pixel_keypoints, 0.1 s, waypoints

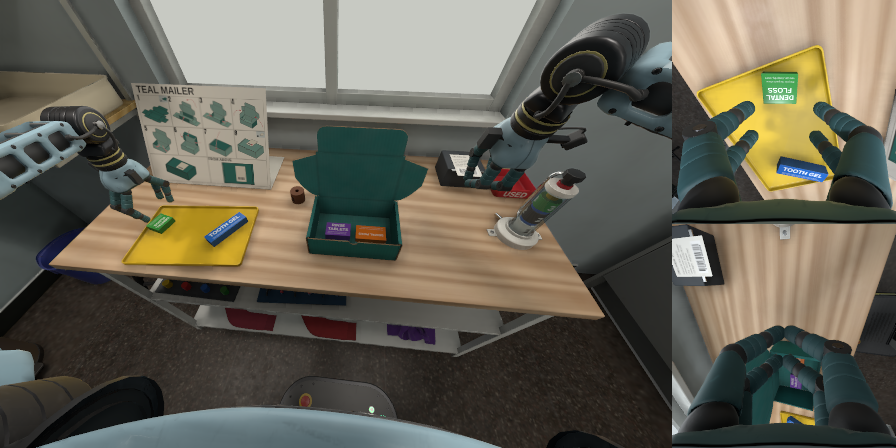R 287 -88 448, 2 41 91, -9 91 -41, 0, tips 19 -6 130, 19 7 130, -19 5 130, -19 -8 130. L -492 -48 599, 1 64 77, 35 -72 59, 60, tips 19 38 131, 19 -38 131, -19 -38 131, -19 38 131. Base. Head 6 50. Camera 521, 0 -63 -77

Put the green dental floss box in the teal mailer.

R685364500640427501642440501t500501499i500496499m500497499r500503499 L276417510323456512295489505t500500500i500500500m500500500r500500500 B500499500 E499498
